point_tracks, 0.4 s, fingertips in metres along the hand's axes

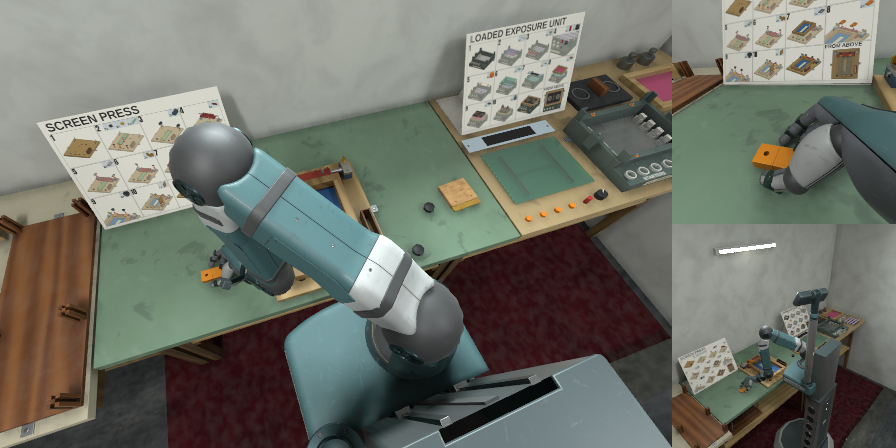R -319 126 818, -72 52 46, -29 -83 48, 26, tips 15 17 124, 15 74 126, 6 43 74. Base. Camera 766, 0 -50 -87
0: (239.3, 249.3, 0.762)
1: (213.6, 279.5, 0.806)
2: (211.8, 263.5, 0.829)
3 thumb: (0.015, 0.017, 0.124)
4 index: (0.015, 0.074, 0.126)
5 middle: (0.006, 0.043, 0.074)
base: (0.000, 0.000, 0.000)

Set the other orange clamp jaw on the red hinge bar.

0: (238.4, 245.4, 0.742)
1: (215.3, 279.8, 0.788)
2: (211.5, 256.9, 0.817)
3 thumb: (0.016, 0.006, 0.125)
4 index: (0.015, 0.087, 0.126)
5 middle: (0.006, 0.043, 0.073)
